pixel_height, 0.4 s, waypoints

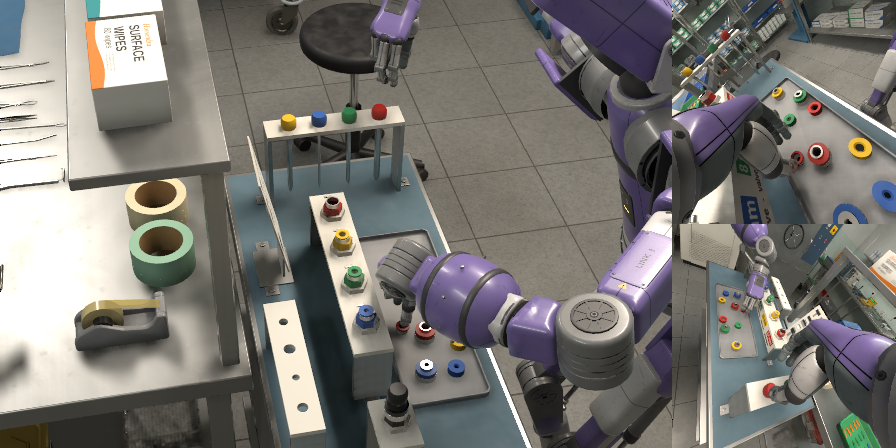R 112 1000 1483, -2 100 0, -46 -1 -89, 41, tips 15 19 125, 23 75 126, 7 75 125, -10 40 66. L 118 1211 1118, 0 100 0, 3 0 -100, 31, tips 15 -24 124, 24 -70 125, 6 -70 125, -10 -40 66. Base. Camera 1268, 0 68 74, 100 -1 0

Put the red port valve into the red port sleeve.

R395063273501492499499t500500500i500500500m500499500r500500500 L403312048500500500501t500500500i500500500m500500500r500501499
